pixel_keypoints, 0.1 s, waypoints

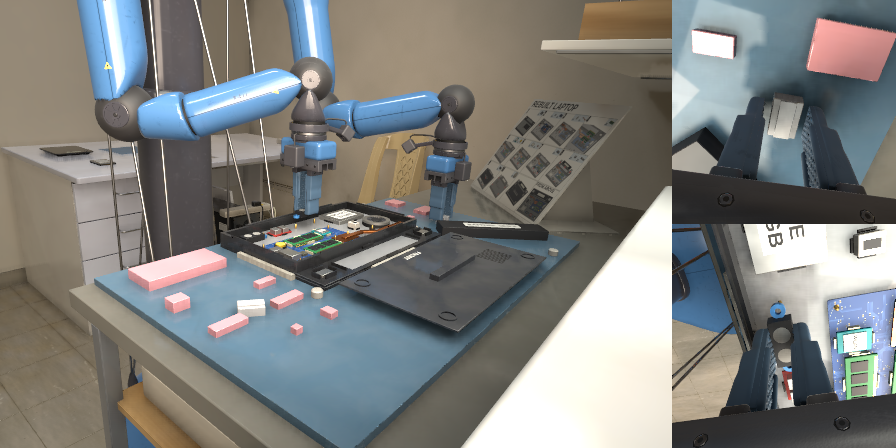R -55 -34 838, -5 95 30, 76 23 -60, 17. L 223 -24 957, -5 95 30, 66 -19 73, 32. Base. Camera 277, 5 -95 -30

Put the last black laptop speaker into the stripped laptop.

R472382500466477495473480507 L611398500609479500597485500 B500500500
